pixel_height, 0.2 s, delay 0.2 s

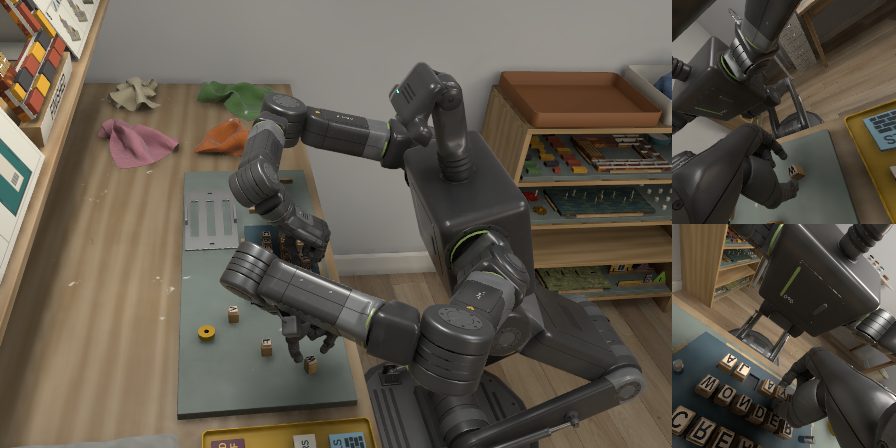R 10 844 1038, 0 100 0, 99 0 14, 6, tips 15 31 124, 16 59 125, 6 45 63, -10 43 55, -22 42 51. L 26 831 786, 0 100 0, -88 0 -48, 19, tips 15 -23 124, 15 -71 125, 7 -43 74, -10 -40 66, -22 -39 59. Base. Camera 894, 5 58 81, 100 -8 0

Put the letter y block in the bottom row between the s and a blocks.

R306261049500500500494t499500500i500499500m500500500r500500500l501499500 L310357046500500500492t500495500i500506500m500500500r500500500l500500500 B500500500
